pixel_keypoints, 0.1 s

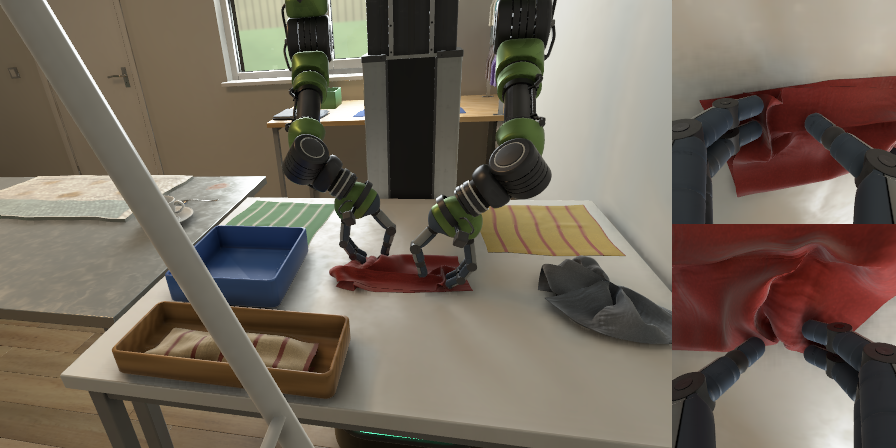R 76 58 873, 31 88 36, -94 22 26, 30, tips 0 -24 146, 12 23 147, -12 23 147. L 188 91 780, -16 88 46, -96 -24 13, 34, tips 0 26 145, 12 -25 147, -12 -25 147. Base. Camera 451, -7 -90 -42

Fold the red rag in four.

R519464500548537499523545501t500500500i500501500m500500500 L619488501583568501615580500t500500501i500500500m500499500 B500500500
